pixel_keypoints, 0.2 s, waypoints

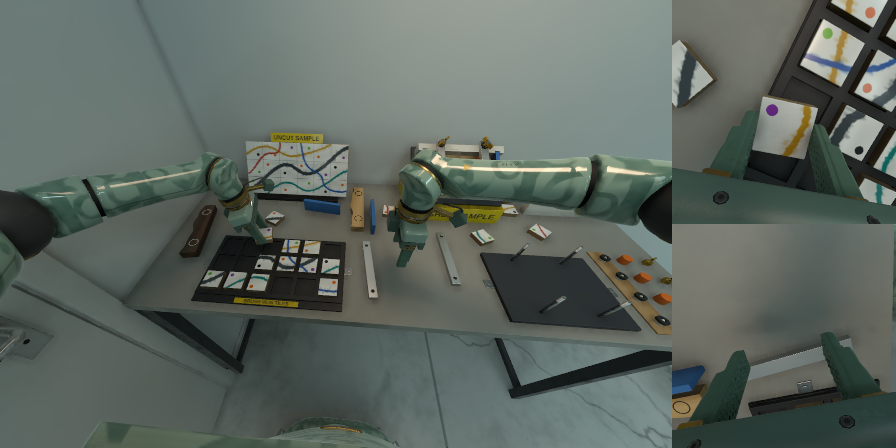R 155 62 542, -1 70 72, -8 72 -69, 64. L -211 25 640, 24 65 72, 17 70 -69, 45. Base. Head 5 46. Camera 536, 0 -69 -72

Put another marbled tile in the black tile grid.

R575483500 L408472498428530497432508488 B500500500 E500500
